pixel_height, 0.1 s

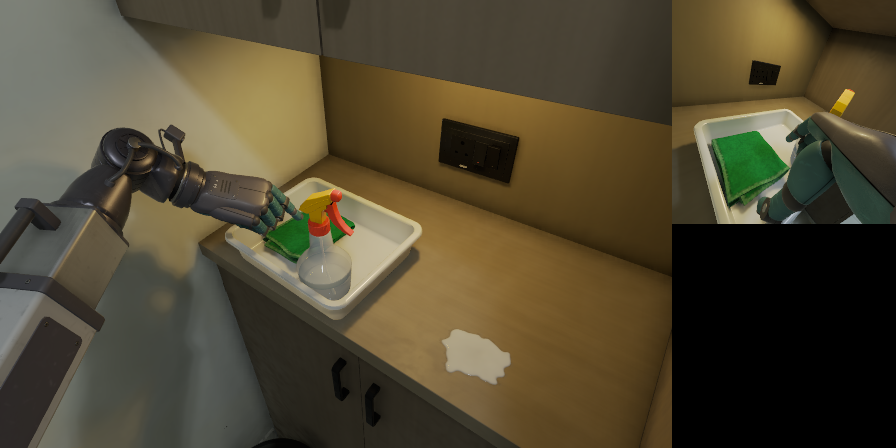R -141 424 540, 21 91 35, 98 -17 -14, 54, tips 15 -2 122, 15 97 120, 7 36 87, -8 31 78, -18 33 70. Camera 521, -5 63 77, 100 7 0

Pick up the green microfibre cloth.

R285210086496482507500t500500500i500500500m500500500r500500499l500500500
